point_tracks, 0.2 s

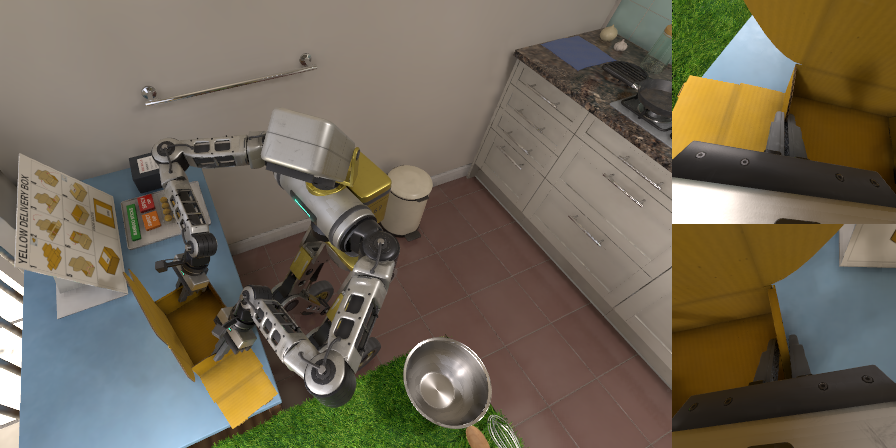R -446 202 1093, -48 71 52, -62 -69 37, 15. L -308 340 993, -55 77 32, -62 -64 46, 2. Base. Camera 1057, 3 -60 -80
0: (191.6, 266.5, 1.030)
1: (182.6, 298.3, 1.086)
2: (176.9, 288.9, 1.099)
10: (238.4, 321.9, 0.954)
11: (214.9, 350.1, 0.998)
12: (219.0, 356.9, 0.988)
base: (0.000, 0.000, 0.000)

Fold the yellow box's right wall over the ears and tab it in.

0: (190.4, 268.6, 1.050)
1: (182.6, 300.8, 1.104)
2: (178.4, 293.7, 1.116)
10: (238.1, 322.1, 0.954)
11: (214.9, 350.4, 0.998)
12: (218.5, 356.5, 0.989)
